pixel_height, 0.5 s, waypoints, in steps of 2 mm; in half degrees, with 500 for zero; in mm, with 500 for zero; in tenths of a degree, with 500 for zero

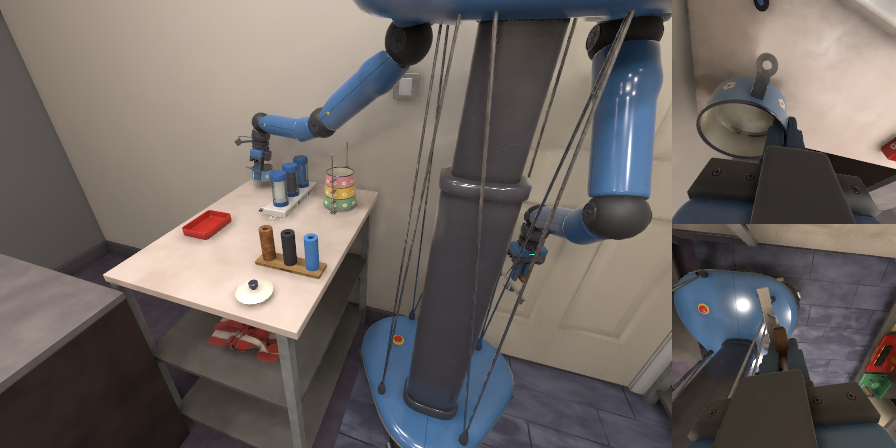R 596 677 802, 0 100 0, 100 0 -8, 14. L -335 490 1245, -19 98 -3, -15 -6 -99, 7. Base. Camera 1333, -1 51 86, 100 1 0

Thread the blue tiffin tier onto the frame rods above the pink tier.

R517275328500500500486 L239167452500500500493 B500500500
